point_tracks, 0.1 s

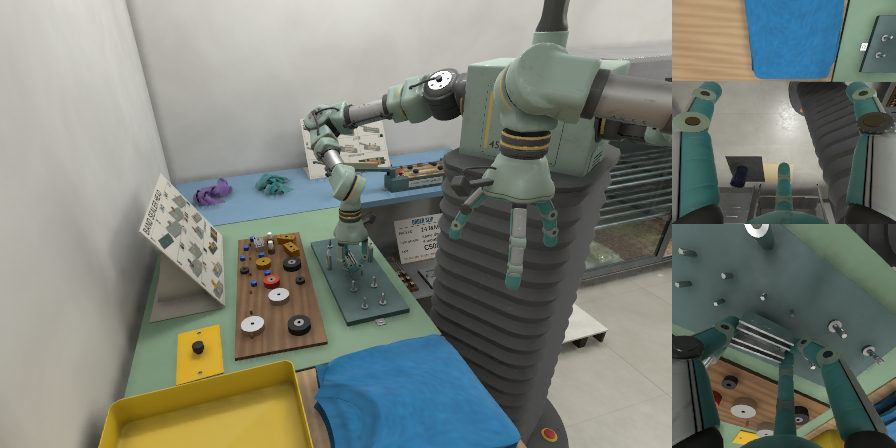R 44 118 1105, 4 89 45, 28 43 -86, 38, tips 0 -60 146, 7 8 148, -7 8 148. L 256 37 591, 4 89 46, -72 -29 63, 142, tips 0 82 147, 71 -41 147, -71 -41 147. Base. Camera 674, -4 -89 -46
0: (349.5, 227.1, 1.050)
1: (347.4, 259.4, 1.130)
2: (353.9, 270.1, 1.080)
3: (0.000, -0.060, 0.146)
4: (0.007, 0.008, 0.148)
5: (-0.007, 0.008, 0.148)
10: (517.6, 172.5, 0.536)
11: (455.2, 231.2, 0.642)
12: (562.1, 266.7, 0.540)
13: (0.000, 0.082, 0.147)
14: (0.071, -0.041, 0.147)
15: (-0.071, -0.041, 0.147)
base: (0.000, 0.000, 0.000)

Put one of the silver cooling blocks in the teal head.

0: (349.1, 227.8, 1.051)
1: (348.1, 261.3, 1.125)
2: (352.6, 269.3, 1.087)
3: (0.000, -0.036, 0.144)
4: (0.004, -0.006, 0.143)
5: (-0.004, -0.007, 0.143)
10: (517.7, 172.6, 0.536)
11: (455.1, 231.2, 0.642)
12: (562.1, 266.8, 0.540)
